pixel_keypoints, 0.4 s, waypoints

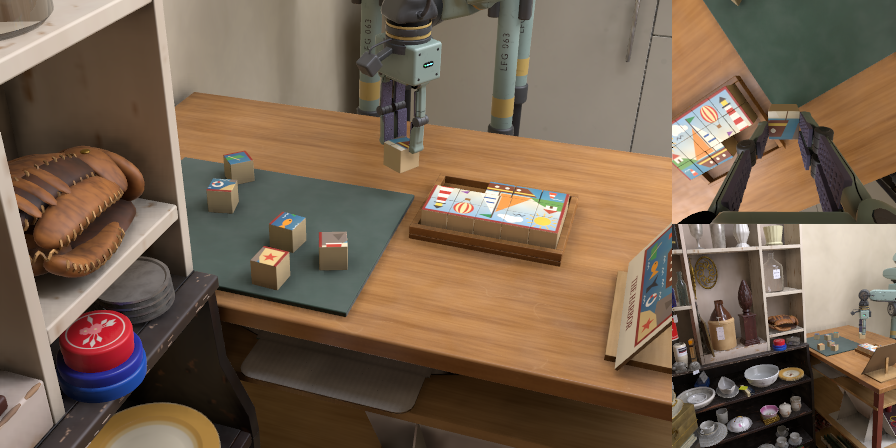R 101 -131 1269, 1 86 51, -62 -40 68, 37. Base. Camera 657, -1 -86 -52

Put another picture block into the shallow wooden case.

R626264490637384499604376483 B500500500
